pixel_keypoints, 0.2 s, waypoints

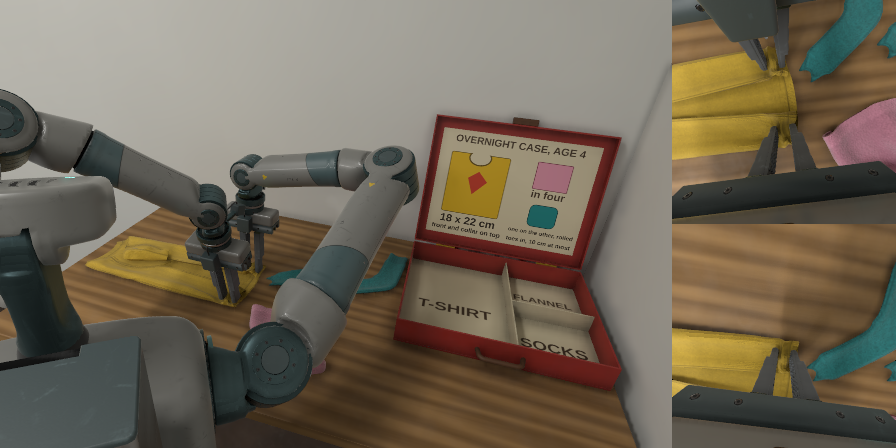R -215 108 1101, -6 88 47, 96 18 -22, 21. L -249 164 990, 0 77 64, 96 19 -22, 21. Base. Camera 651, 6 -88 -48

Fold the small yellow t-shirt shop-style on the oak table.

R414501502409559501421563503 L383550502398606503385602501 B500500500
